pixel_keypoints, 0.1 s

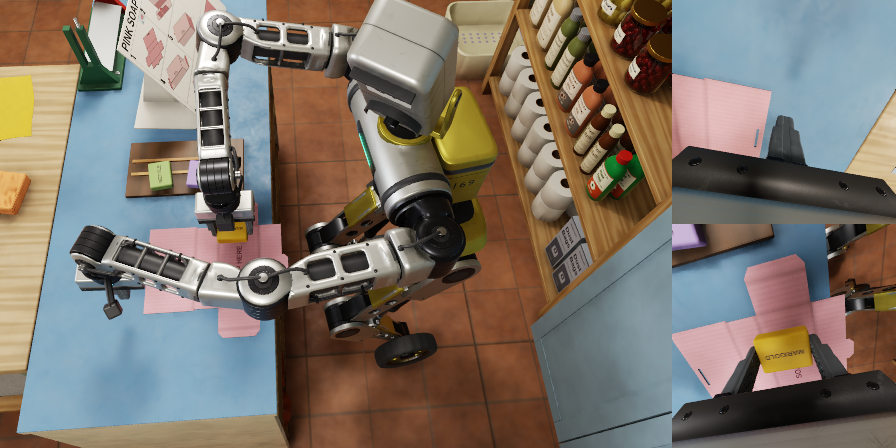R -221 11 1178, -3 46 89, 100 -5 6, 63. L -419 136 1095, -11 46 88, -99 1 -13, 0. Base. Camera 1121, 3 -46 -89

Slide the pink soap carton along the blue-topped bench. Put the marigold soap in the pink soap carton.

R390475524380517522415514521 L273565500 B500500500
